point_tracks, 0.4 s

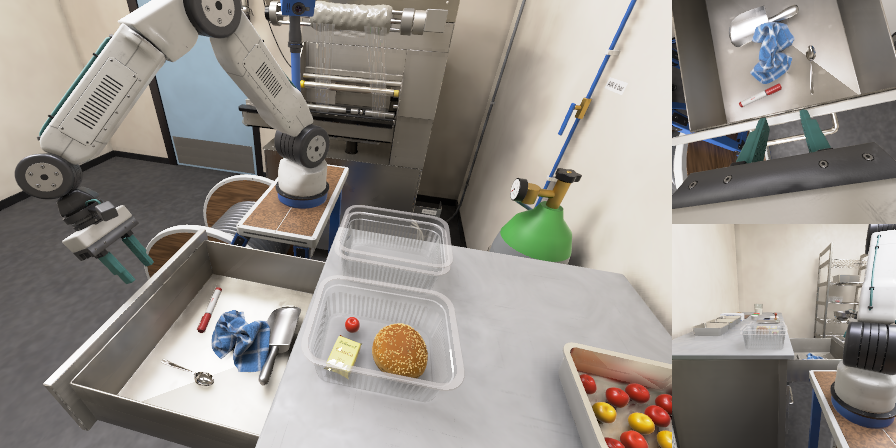R -413 93 658, 41 80 43, -22 54 -81, 44. Camera 655, 5 -83 -56
0: (93.3, 221.2, 0.607)
1: (146.8, 258.1, 0.684)
2: (124.4, 278.3, 0.633)

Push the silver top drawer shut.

0: (63.3, 232.7, 0.644)
1: (120.9, 265.0, 0.715)
2: (97.7, 284.8, 0.663)
